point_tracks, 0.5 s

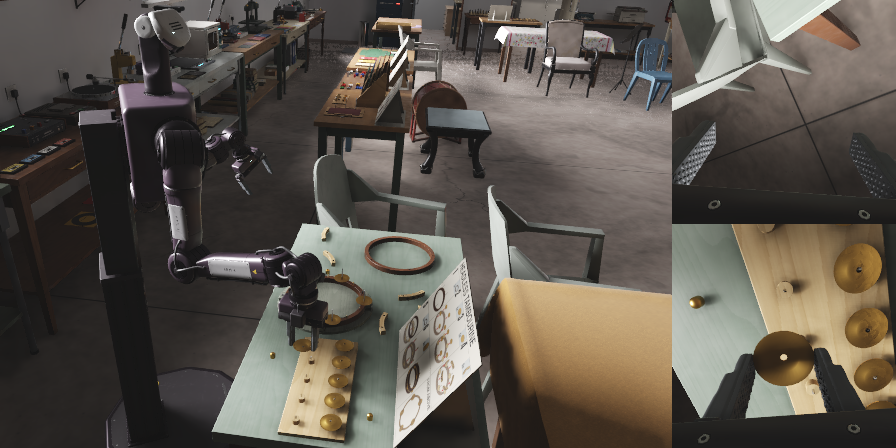R -81 292 1335, -4 90 44, 95 17 -27, 48. L -285 -161 2025, 34 66 67, -59 70 -39, 110. Base. Camera 973, 3 -89 -45
0: (302.4, 301.0, 1.282)
1: (289.1, 338.4, 1.344)
2: (314.9, 344.8, 1.326)
10: (244.0, 156.0, 1.945)
11: (247.2, 191.8, 2.000)
12: (269.7, 168.4, 2.051)
base: (0.000, 0.000, 0.000)

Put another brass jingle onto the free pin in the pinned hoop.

0: (300.7, 273.1, 1.394)
1: (290.2, 309.0, 1.455)
2: (310.6, 313.8, 1.440)
10: (243.9, 156.0, 1.946)
11: (247.2, 191.8, 2.000)
12: (269.7, 168.4, 2.051)
